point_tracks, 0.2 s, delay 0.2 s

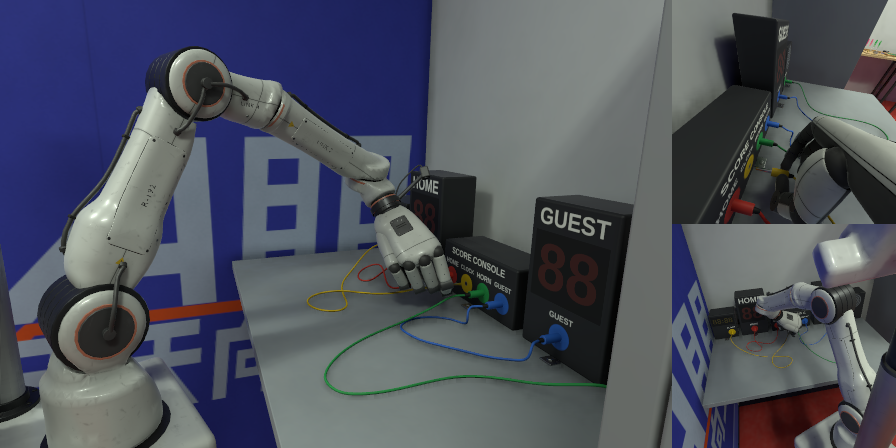R 214 137 898, 41 84 36, 18 32 -93, 0, tips 25 50 155, 26 79 157, 9 63 92, -14 61 82, -31 58 74. Base. Camera 363, 0 -98 -22
0: (419.1, 242.0, 0.855)
1: (437.1, 287.6, 0.907)
2: (441.0, 292.0, 0.889)
3: (0.025, 0.050, 0.155)
4: (0.026, 0.079, 0.157)
5: (0.009, 0.063, 0.092)
6: (-0.014, 0.061, 0.082)
7: (-0.031, 0.058, 0.074)
base: (0.000, 0.000, 0.000)

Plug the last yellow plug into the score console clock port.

0: (426.2, 240.9, 0.859)
1: (443.7, 286.4, 0.912)
2: (447.7, 290.8, 0.893)
3: (0.026, 0.054, 0.153)
4: (0.026, 0.076, 0.156)
5: (0.009, 0.064, 0.090)
6: (-0.015, 0.061, 0.082)
7: (-0.031, 0.059, 0.073)
